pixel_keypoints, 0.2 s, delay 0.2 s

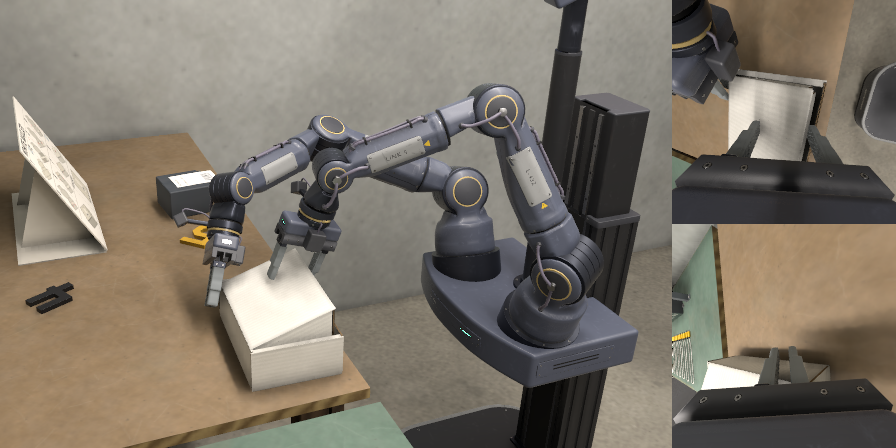R -237 146 1492, -14 96 -23, -32 18 93, 13. L -86 96 1490, -36 86 36, 86 16 48, 68. Base. Camera 844, 2 -90 -43

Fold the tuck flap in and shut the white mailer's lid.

R387522500377611498374613502 L476494500476579502431569498 B500500500
